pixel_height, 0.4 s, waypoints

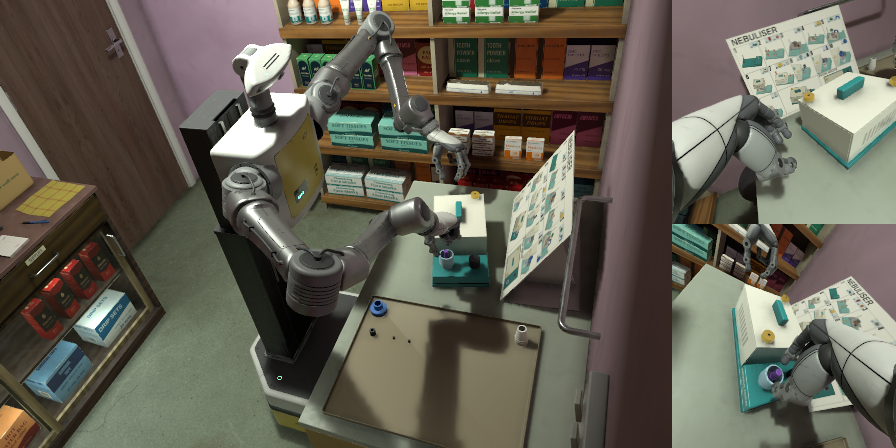R 101 1042 1064, 3 100 2, 73 -4 69, 19, tips 15 26 134, 17 75 135, 7 47 79, -11 44 70. L 172 1059 1389, -5 93 -37, -91 11 41, 31, tips 15 -27 134, 26 -74 135, 7 -74 135, -11 -44 71. Base. Camera 1168, -12 65 75, 98 18 0

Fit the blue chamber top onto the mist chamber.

R403266121498446502501t500500500i500500500m499500501r500500500 L449175109t500500500i500500500r500500500 B500500500
